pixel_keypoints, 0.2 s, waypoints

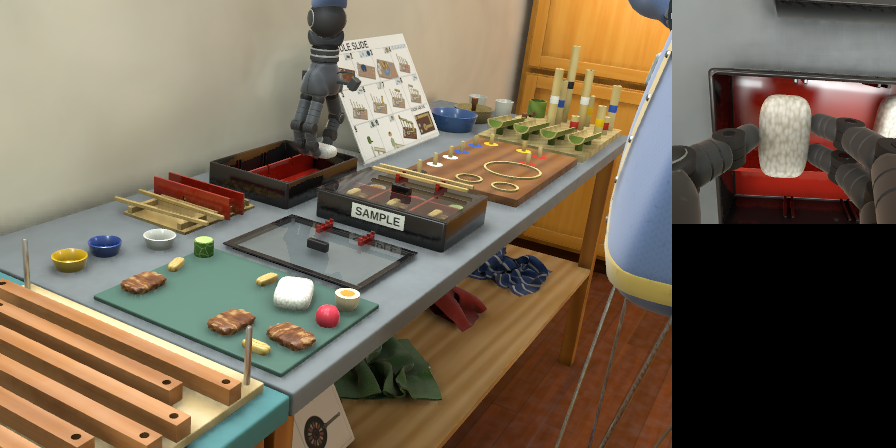R -37 -171 1688, -7 93 35, -53 26 -80, 42, tips 0 -33 176, 15 32 178, -15 32 178. Camera 520, 8 -93 -35

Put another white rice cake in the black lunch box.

R486307502488387499476393506t500504499i500497499m500497499
